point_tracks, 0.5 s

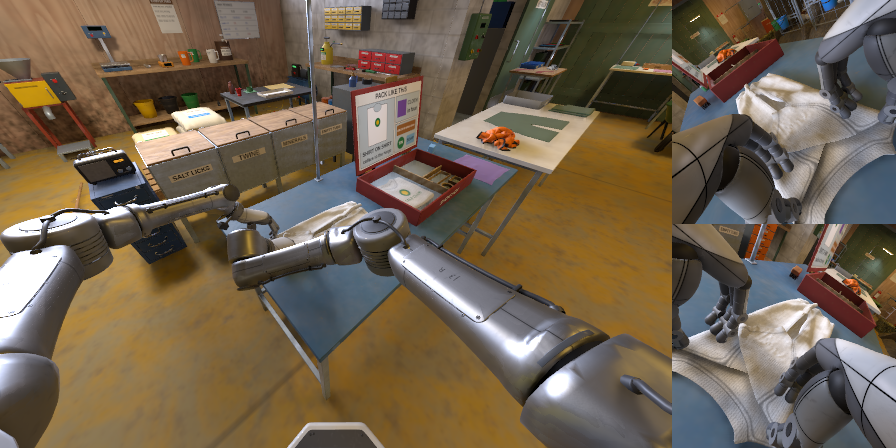R -178 131 767, -4 70 71, 64 -53 56, 31, tips 15 27 134, 25 74 136, 7 75 135, -11 75 132. L -265 59 846, 5 77 63, -89 32 -32, 30, tips 15 -28 134, 25 -74 135, 6 -75 135, -11 -75 131. Base. Head 0 42. Camera 648, 0 -74 -67
0: (278.1, 238.6, 0.681)
1: (277.1, 266.1, 0.753)
2: (288.5, 256.7, 0.781)
3: (0.015, 0.027, 0.134)
4: (0.025, 0.074, 0.136)
5: (0.007, 0.075, 0.135)
6: (-0.011, 0.075, 0.132)
10: (256.3, 213.3, 0.770)
11: (258.2, 241.0, 0.838)
12: (271.5, 236.5, 0.854)
13: (0.015, -0.028, 0.134)
14: (0.025, -0.074, 0.135)
15: (0.006, -0.075, 0.135)
16: (-0.011, -0.075, 0.131)
base: (0.000, 0.000, 0.000)
head: (-0.002, 0.733)

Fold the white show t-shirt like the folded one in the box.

0: (279.1, 242.9, 0.693)
1: (277.9, 269.6, 0.764)
2: (289.2, 260.2, 0.793)
3: (0.014, 0.027, 0.134)
4: (0.025, 0.074, 0.135)
5: (0.006, 0.074, 0.135)
10: (257.8, 217.5, 0.782)
11: (259.5, 244.6, 0.849)
12: (272.7, 240.0, 0.866)
13: (0.015, -0.027, 0.135)
